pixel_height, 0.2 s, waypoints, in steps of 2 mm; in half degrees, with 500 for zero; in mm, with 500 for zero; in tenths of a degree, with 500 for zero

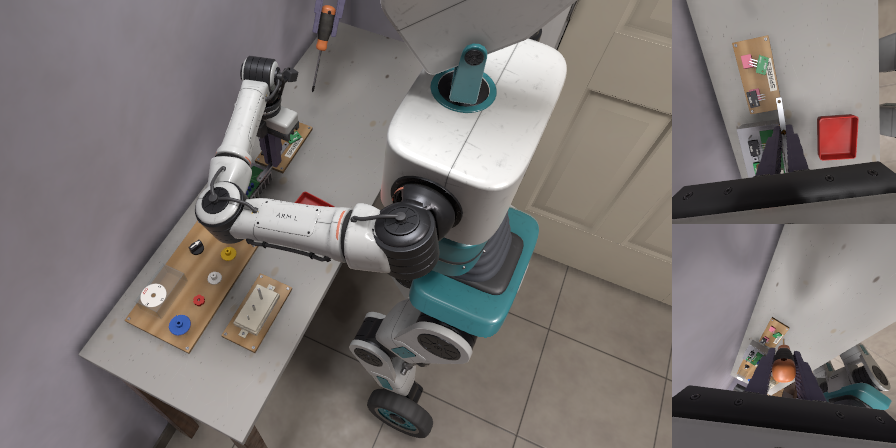R -32 878 1090, -22 84 -50, 98 19 -10, 33. L -152 1014 811, -1 100 0, 88 1 -47, 10. Base. Camera 1887, -1 85 53, 100 1 0

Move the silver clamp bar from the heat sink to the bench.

R324028505500500500468 L293153437500500499491
